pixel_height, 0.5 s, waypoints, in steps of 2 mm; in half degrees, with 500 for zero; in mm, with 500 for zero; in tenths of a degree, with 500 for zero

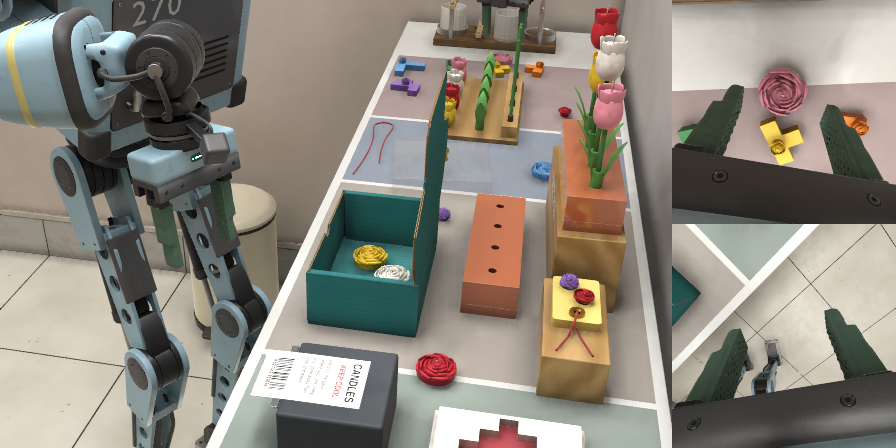R -151 525 843, 10 99 -10, -68 0 -74, 66. L 362 630 1864, 7 99 11, 89 -1 -46, 65. Base. Camera 1547, 0 51 86, 100 0 0

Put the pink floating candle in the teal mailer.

R199241511 L501056432500500500500 B500500500
